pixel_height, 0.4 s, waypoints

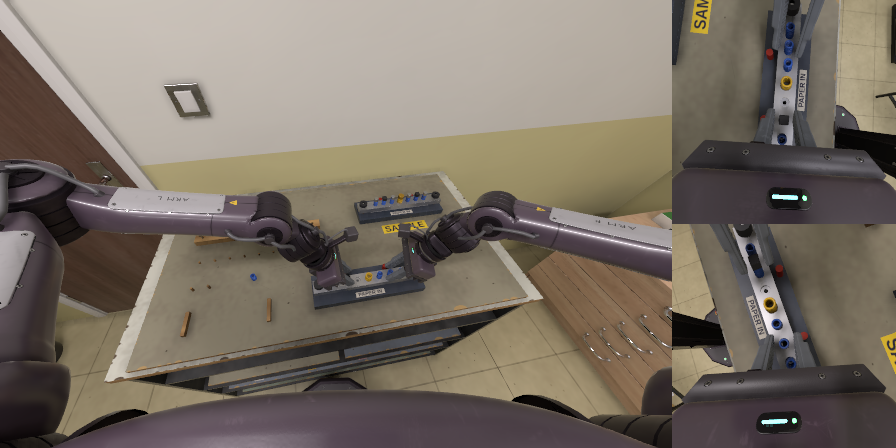R 148 546 292, -50 86 4, 9 0 100, 27. L 30 531 271, 49 87 9, 17 0 -99, 26. Base. Head -2 50. Camera 624, 0 77 64, 100 0 0

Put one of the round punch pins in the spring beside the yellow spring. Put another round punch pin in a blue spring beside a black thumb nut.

R388265098500501500500 L342269113500500500500 B500500500
